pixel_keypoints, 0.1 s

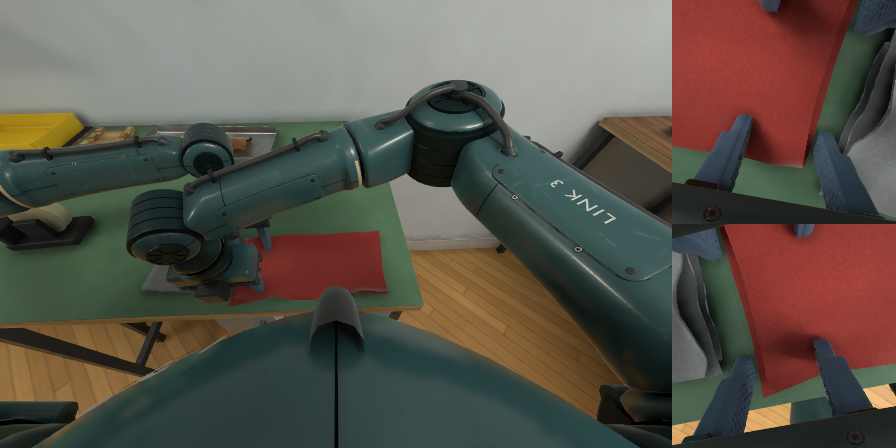R -164 112 423, 3 52 85, 100 -8 1, 47. L -168 42 483, 3 67 74, -100 7 -2, 50. Base. Head 0 50. Camera 1230, 0 -64 -76

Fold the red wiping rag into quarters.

R375554509387595507427591507 L395465506399533505433529505 B500500500 E501500
